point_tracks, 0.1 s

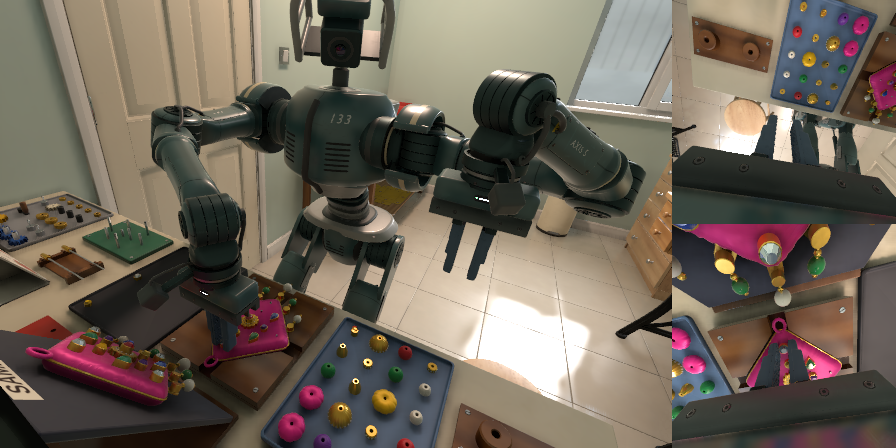R -175 179 508, -8 89 45, -88 -28 39, 13. L 169 56 439, -8 88 47, -89 -28 37, 20. Base. Camera 451, 7 -88 -46
0: (216.1, 275.1, 0.453)
1: (230.7, 342.0, 0.501)
2: (215.3, 333.2, 0.514)
10: (487.0, 181.1, 0.382)
11: (445.4, 259.9, 0.446)
12: (475.9, 269.5, 0.431)
base: (0.000, 0.000, 0.000)

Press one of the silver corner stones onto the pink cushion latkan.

0: (216.7, 282.4, 0.459)
1: (228.3, 346.0, 0.510)
2: (218.9, 340.6, 0.518)
10: (487.0, 181.8, 0.382)
11: (445.4, 260.4, 0.446)
12: (475.9, 270.1, 0.431)
